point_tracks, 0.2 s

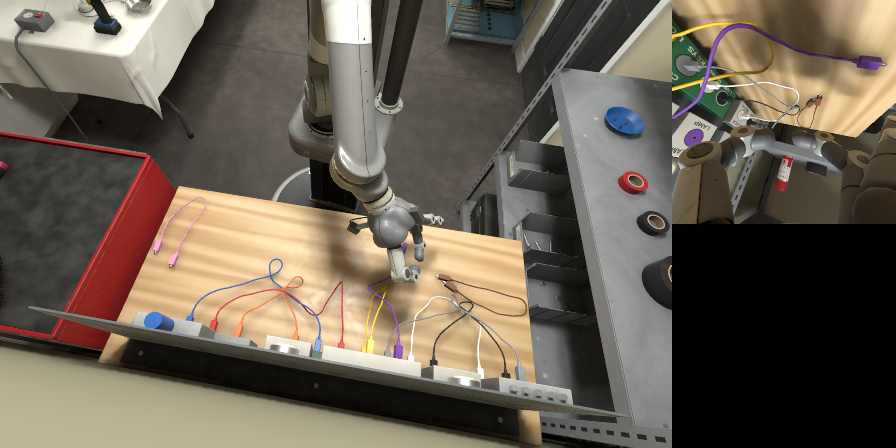R 180 91 726, 51 72 46, 38 -67 64, 20, tips 0 -23 157, 30 125 157, 0 21 160, -30 125 157. Base. Camera 1666, 3 -46 -89
0: (393.6, 224.8, 0.670)
1: (415.3, 271.5, 0.713)
2: (419.3, 257.6, 0.739)
3: (0.000, -0.023, 0.157)
4: (0.030, 0.125, 0.157)
5: (0.000, 0.021, 0.160)
6: (-0.030, 0.125, 0.157)
base: (0.000, 0.000, 0.000)

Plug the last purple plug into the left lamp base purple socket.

0: (392.0, 227.6, 0.671)
1: (416.0, 267.9, 0.726)
2: (415.2, 253.3, 0.753)
3: (0.000, -0.024, 0.157)
4: (0.030, 0.125, 0.156)
